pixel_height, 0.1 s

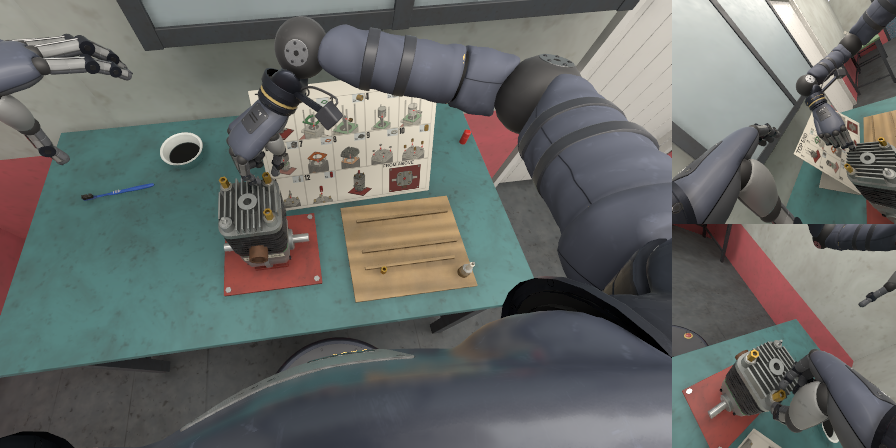R -126 470 336, 0 100 0, -85 0 -53, 11, tips 15 29 124, 16 65 126, 7 43 74, -10 40 66, -21 39 60. L -317 308 314, 29 91 30, -63 42 -65, 96, tips 15 23 117, 21 -116 117, 4 -117 119, -12 -118 115, -28 -114 94. Base. Head -16 63. Camera 731, 0 89 45, 100 0 0

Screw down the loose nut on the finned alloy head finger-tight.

R264174260500500500494t500504500i500495500m500500500r500500499l500500500 L093115423t501500500m500500500l499500500 B500500500 E500500
